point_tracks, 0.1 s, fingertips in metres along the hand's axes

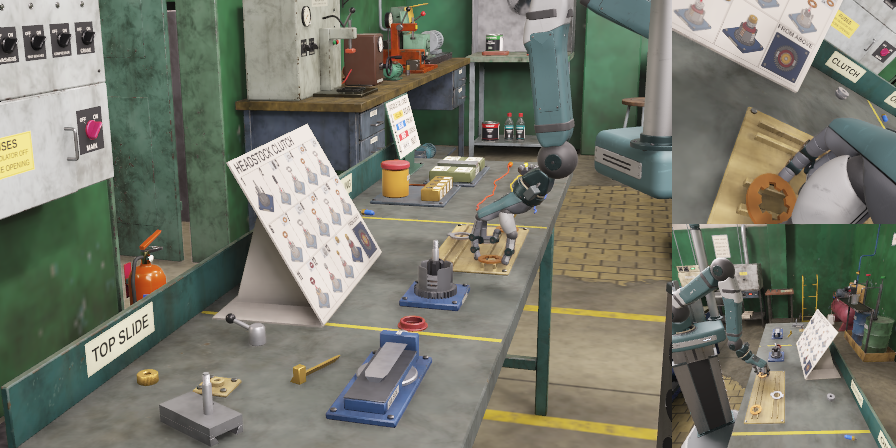R 314 64 1817, -7 99 14, -80 -14 59, 30, tips 15 15 124, 15 77 126, 7 43 70. Base. Camera 543, -2 -97 -25
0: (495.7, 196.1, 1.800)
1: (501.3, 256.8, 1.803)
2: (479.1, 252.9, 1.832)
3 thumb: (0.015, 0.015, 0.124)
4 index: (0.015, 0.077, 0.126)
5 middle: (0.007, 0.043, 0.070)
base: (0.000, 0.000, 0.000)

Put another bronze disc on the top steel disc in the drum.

0: (499.9, 196.6, 1.808)
1: (497.7, 256.8, 1.806)
2: (483.5, 253.6, 1.830)
3 thumb: (0.015, 0.019, 0.124)
4 index: (0.015, 0.074, 0.125)
